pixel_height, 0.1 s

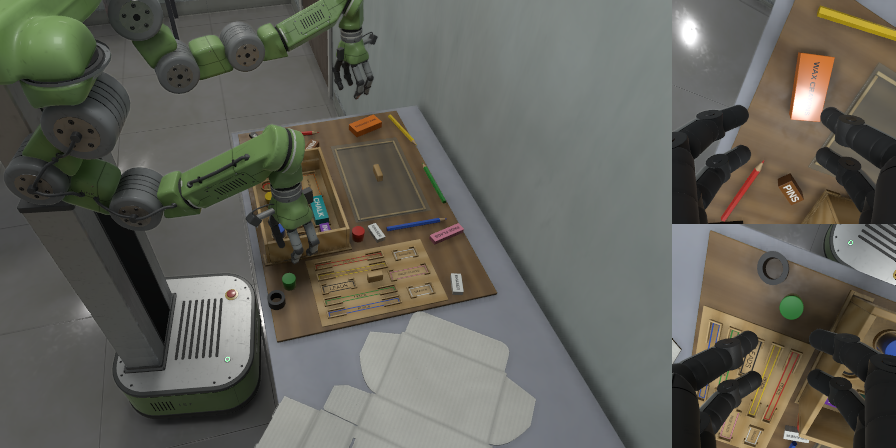R -87 828 678, 5 100 -7, -57 9 82, 39, tips 18 -27 147, 18 28 147, -18 27 147, -18 -27 147. L 51 829 1283, 5 100 -6, 62 -8 -78, 55, tips 19 36 147, 18 -36 146, -18 -36 147, -18 36 146. Base. Camera 964, 0 74 67, 100 0 0

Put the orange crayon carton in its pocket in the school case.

R294245136i500500500m500499500r500500500 L352087135500500500501t500500500i500500500m500500500r500500500 B503517461
